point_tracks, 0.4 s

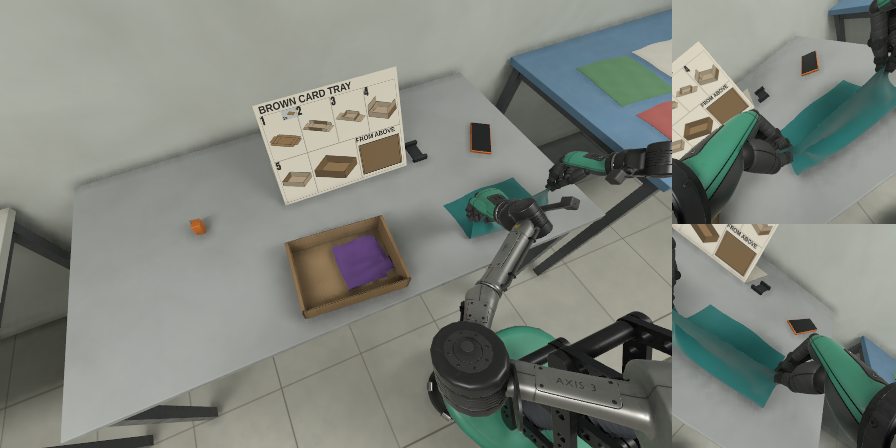R 593 -105 852, -11 52 84, -49 -77 42, 0, tips 17 43 125, 22 52 126, 7 49 127, -13 47 122, -27 49 110. L 395 -19 817, 16 44 89, 21 86 -46, 0, tips 14 -40 125, 21 -51 126, 3 -48 125, -12 -47 122, -28 -49 109. Base. Camera 1601, -4 -51 -86
0: (587.1, 153.0, 0.750)
1: (555.3, 187.0, 0.847)
2: (549.6, 181.8, 0.856)
3: (0.017, 0.043, 0.125)
4: (0.022, 0.052, 0.126)
5: (0.007, 0.049, 0.127)
6: (-0.013, 0.047, 0.122)
7: (-0.027, 0.049, 0.110)
10: (499.9, 191.6, 0.710)
11: (487.5, 219.0, 0.812)
12: (484.1, 212.5, 0.821)
13: (0.014, -0.040, 0.125)
14: (0.021, -0.051, 0.126)
15: (0.003, -0.048, 0.125)
16: (-0.012, -0.047, 0.122)
17: (-0.028, -0.049, 0.109)
base: (0.000, 0.000, 0.000)

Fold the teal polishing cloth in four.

0: (570.8, 140.0, 0.778)
1: (547.3, 179.2, 0.862)
2: (541.2, 174.9, 0.874)
3: (0.019, 0.074, 0.111)
4: (0.019, 0.032, 0.117)
5: (0.005, 0.038, 0.121)
6: (-0.013, 0.048, 0.122)
10: (486.4, 178.2, 0.736)
11: (480.9, 211.4, 0.826)
12: (477.2, 205.8, 0.838)
13: (0.019, -0.071, 0.110)
14: (0.019, -0.032, 0.117)
15: (0.004, -0.041, 0.121)
16: (-0.012, -0.048, 0.122)
